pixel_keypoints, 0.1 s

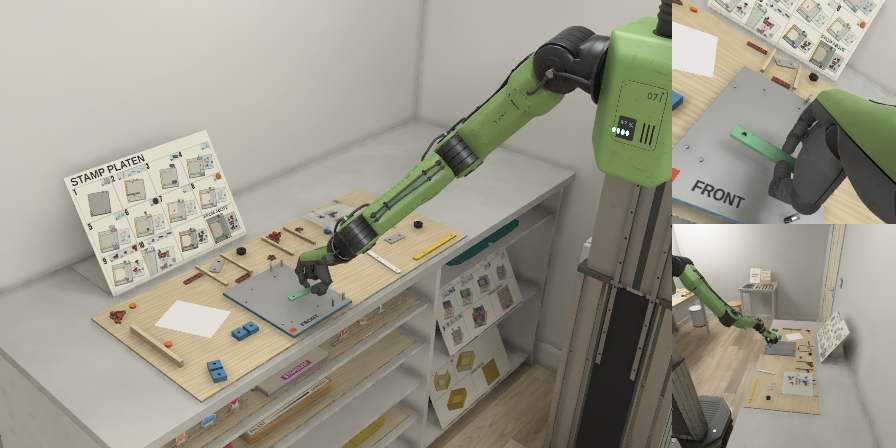R -58 155 1798, -12 88 45, -68 -41 61, 3, tips 18 33 106, 18 58 108, 6 45 63, -10 43 56. Base. Camera 1067, 2 -87 -49

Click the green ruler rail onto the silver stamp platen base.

R480531500476601501472596499t499505497i501494496m500500500r500500500 B500500502
